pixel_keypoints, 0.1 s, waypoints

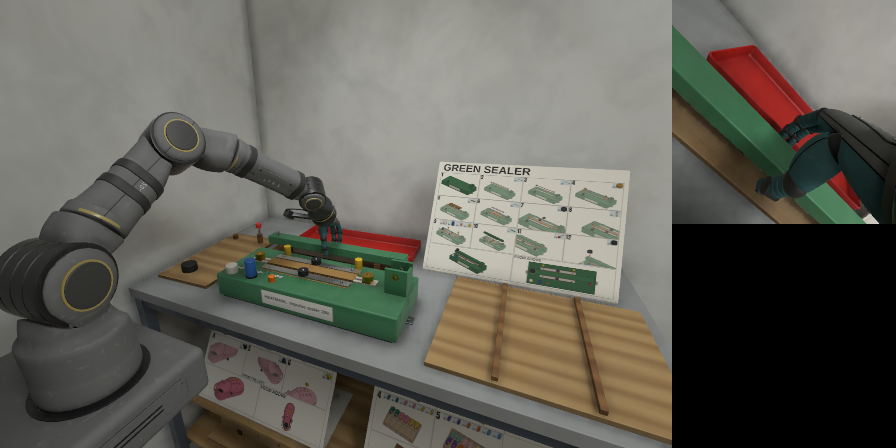R -14 65 952, 4 93 37, 45 -35 82, 50, tips 13 8 104, 20 71 106, 6 70 105. Base. Camera 437, -3 -94 -34

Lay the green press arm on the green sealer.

R492473499489540505499527495t500506500i500495500m500495500 B500500500
